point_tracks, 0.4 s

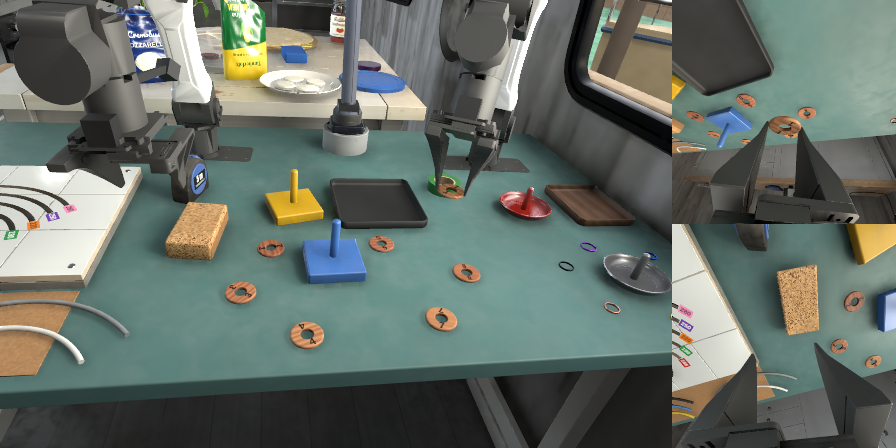R -236 -58 552, -2 83 56, 100 1 4, 75. L 174 -58 641, -24 96 17, 90 28 -32, 39. Camera 391, 7 -83 -55
0: (127.3, 82.9, 0.484)
1: (112.5, 177.2, 0.550)
2: (187.8, 177.9, 0.553)
10: (475.5, 103.2, 0.621)
11: (471.5, 189.2, 0.632)
12: (432.4, 179.1, 0.651)

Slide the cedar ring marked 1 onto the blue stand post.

10: (438.0, 91.5, 0.575)
11: (425.9, 183.1, 0.587)
12: (393.5, 172.8, 0.607)
